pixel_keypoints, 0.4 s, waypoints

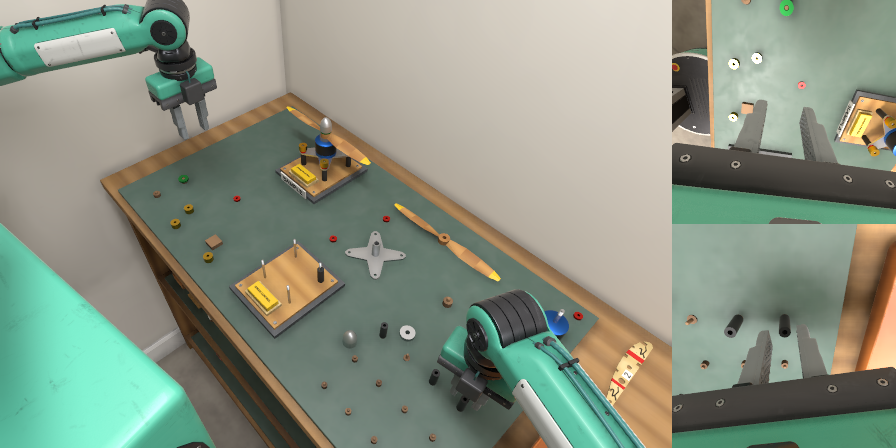R 201 260 712, -1 67 74, 79 46 -40, 26. L -279 -189 909, -1 67 74, 73 -50 46, 35. Base. Camera 769, 1 -67 -74

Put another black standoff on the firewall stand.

R645710525 L343271500 B500500500
